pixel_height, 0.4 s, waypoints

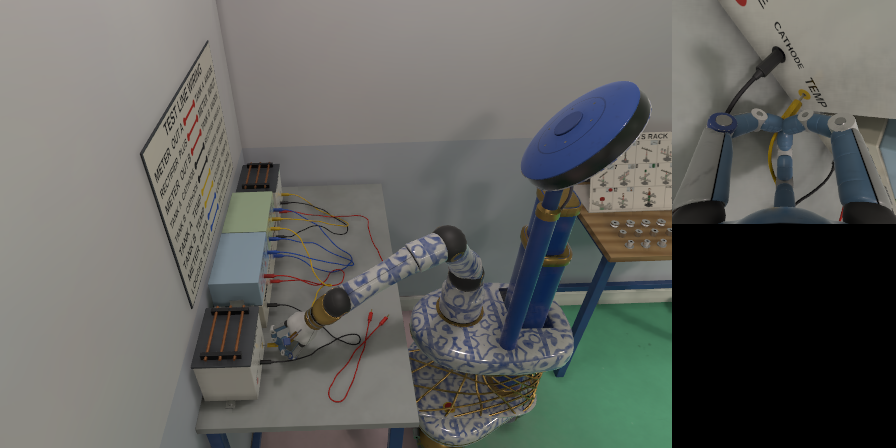R -195 1097 833, -68 73 6, -29 -33 90, 0, tips 0 -10 133, 6 3 131, -7 5 134. Base. Camera 1134, -2 63 78, 100 3 0

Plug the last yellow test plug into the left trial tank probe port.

R277343036500500500499t500508495i492496494m511492491
